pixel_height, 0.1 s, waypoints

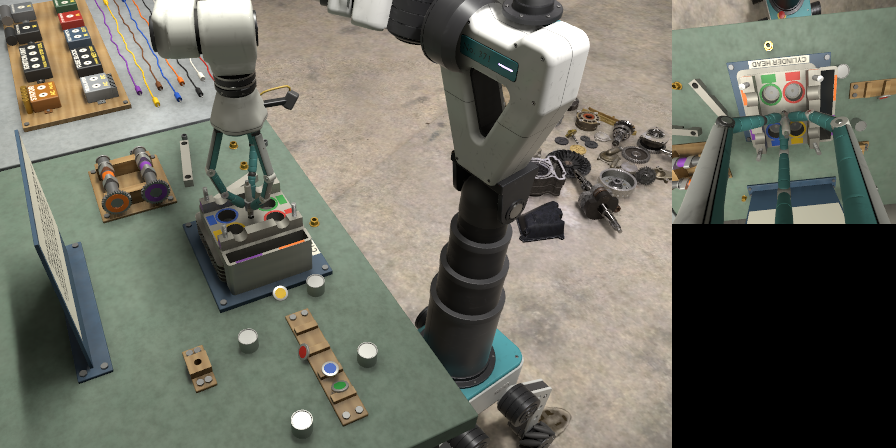R -142 660 781, 0 100 -4, -17 -4 -98, 10, tips 0 -10 199, 11 7 199, -9 6 199. Camera 777, 0 68 74, 100 0 0

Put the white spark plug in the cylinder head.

R248205104500500500490t500513495i479489491m521488491
